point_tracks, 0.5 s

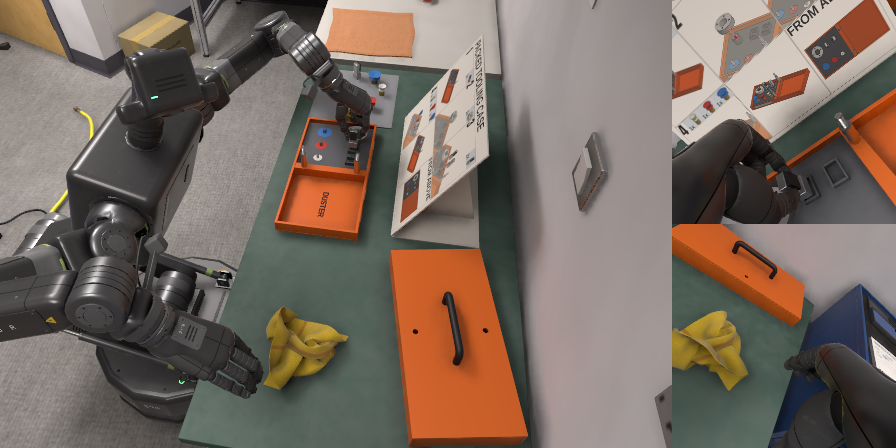R -177 212 752, -1 64 77, 99 13 -10, 96, tips 15 -12 123, 21 106 124, 4 106 125, -13 107 122, -28 104 102. L 43 -220 1215, 0 64 77, -99 -12 10, 4, tips 15 -34 124, 16 -60 125, 6 -45 62, -10 -43 56, -22 -42 51. Base. Camera 862, 0 -64 -77
0: (201.5, 324.8, 0.660)
1: (180.7, 357.4, 0.758)
2: (254.7, 369.6, 0.746)
3: (0.015, -0.012, 0.123)
4: (0.021, 0.106, 0.124)
5: (0.004, 0.106, 0.125)
6: (-0.013, 0.107, 0.122)
7: (-0.028, 0.104, 0.102)
10: (354.2, 91.0, 1.123)
11: (347.9, 132.2, 1.216)
12: (357.6, 133.2, 1.213)
13: (0.015, -0.034, 0.124)
14: (0.016, -0.060, 0.125)
15: (0.006, -0.045, 0.062)
16: (-0.010, -0.043, 0.056)
17: (-0.022, -0.042, 0.051)
base: (0.000, 0.000, 0.000)

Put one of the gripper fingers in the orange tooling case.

0: (201.4, 324.6, 0.660)
1: (180.7, 357.2, 0.758)
2: (254.7, 369.4, 0.746)
10: (355.3, 92.5, 1.125)
11: (349.6, 133.6, 1.218)
12: (357.8, 134.4, 1.216)
13: (0.019, -0.060, 0.113)
14: (0.020, -0.034, 0.113)
